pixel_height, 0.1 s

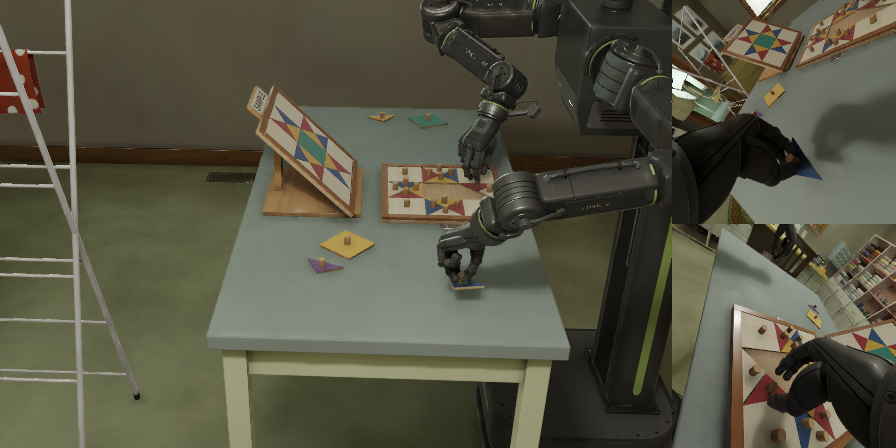R 306 753 1600, 0 100 0, -67 0 -74, 25, tips 12 21 105, 20 57 105, 6 59 105, -8 34 55, -18 33 50. L 209 736 1165, 0 100 0, 73 0 -69, 4, tips 12 -30 104, 20 -50 105, 6 -44 105, -9 -34 53, -18 -34 48. Base. Camera 797, 0 48 88, 100 0 0

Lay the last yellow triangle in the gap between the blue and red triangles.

R466160057500508500500t500499500i500500500m500498500r500500500l500500500 L463254062500548500496t500497499i500503500m500501500r500500500l500500500 B500500500
